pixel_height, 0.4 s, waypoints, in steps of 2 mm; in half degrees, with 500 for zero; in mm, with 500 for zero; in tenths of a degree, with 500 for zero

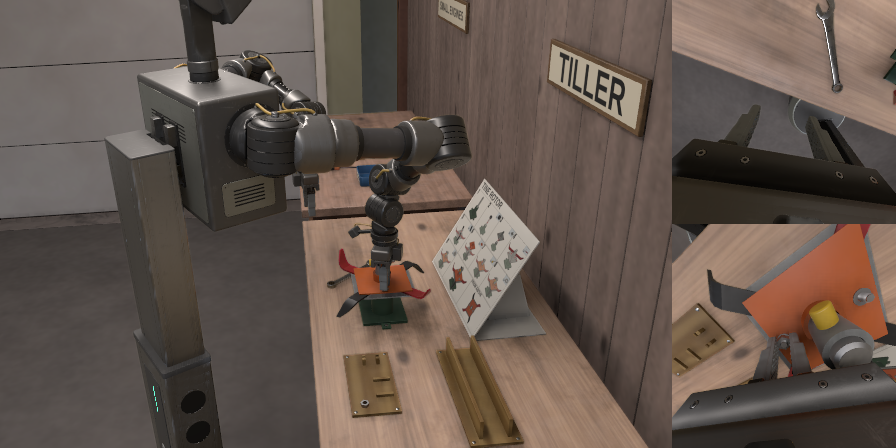R 93 864 1494, 0 100 0, 26 0 96, 17. L -111 790 1840, 0 100 0, 22 0 -98, 64. Base. Camera 1808, -2 42 91, 100 4 0

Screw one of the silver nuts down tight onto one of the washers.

R384282472500536500490 L309206509 B500500500
